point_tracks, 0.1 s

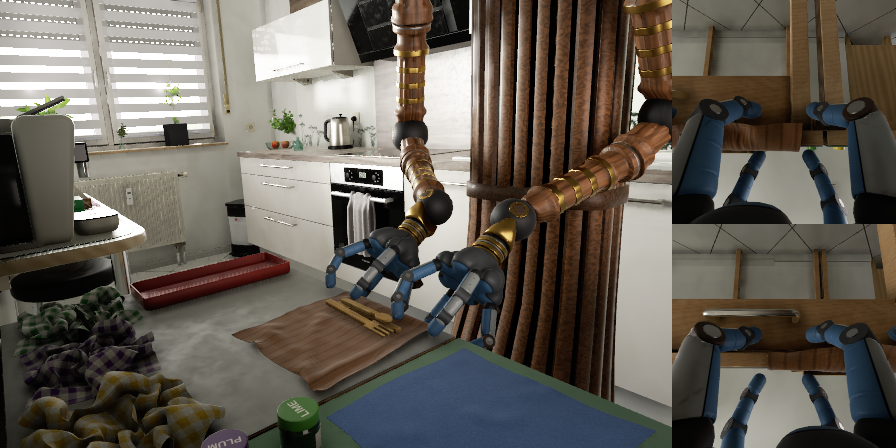R 36 150 917, -65 66 -37, 9 -41 -91, 90, tips 0 -55 179, 55 0 179, 0 55 179, -55 0 179. L 152 181 761, -65 67 -37, 76 62 -21, 92, tips 0 56 179, 56 0 179, 0 -56 179, -56 0 179. Base. Camera 1100, -5 -97 -22
0: (389.3, 256.4, 0.961)
1: (349.8, 304.7, 0.967)
2: (356.7, 290.0, 0.867)
3: (0.000, -0.055, 0.179)
4: (0.055, 0.000, 0.179)
5: (0.000, 0.055, 0.179)
6: (-0.055, 0.000, 0.179)
10: (465.3, 280.2, 0.806)
11: (453.4, 354.5, 0.750)
12: (399.7, 309.4, 0.773)
13: (0.000, 0.056, 0.179)
14: (0.056, 0.000, 0.179)
15: (0.000, -0.056, 0.179)
16: (-0.056, 0.000, 0.179)
base: (0.000, 0.000, 0.000)

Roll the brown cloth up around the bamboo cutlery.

0: (389.4, 256.2, 0.961)
1: (349.8, 304.6, 0.967)
2: (356.7, 289.9, 0.867)
10: (465.6, 279.6, 0.806)
11: (453.5, 353.7, 0.750)
12: (400.1, 309.0, 0.774)
13: (0.000, 0.055, 0.179)
14: (0.055, 0.000, 0.179)
15: (0.000, -0.055, 0.179)
16: (-0.055, 0.000, 0.179)
